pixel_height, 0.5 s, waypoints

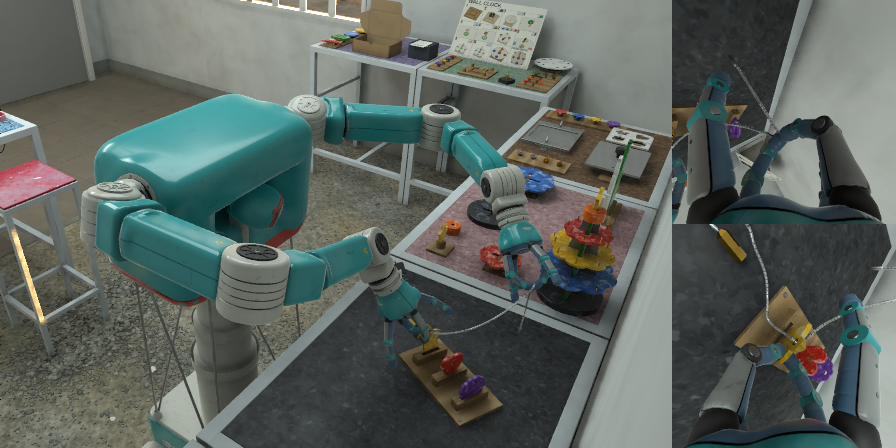R 187 756 809, 54 83 -15, 43 -42 -80, 0, tips 0 -7 122, 77 0 122, 0 7 123, -76 0 122. L 396 661 844, 22 65 -73, 96 -1 28, 0, tips 0 4 112, 75 0 122, 0 -5 113, -75 0 122. Base. Camera 817, 2 53 85, 100 -3 0

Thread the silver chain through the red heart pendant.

R419337054500500500499t500513491i501500500m500478484r500500500 L520290156500500500501t500493494i500500500m500512491r499500500 B500500500
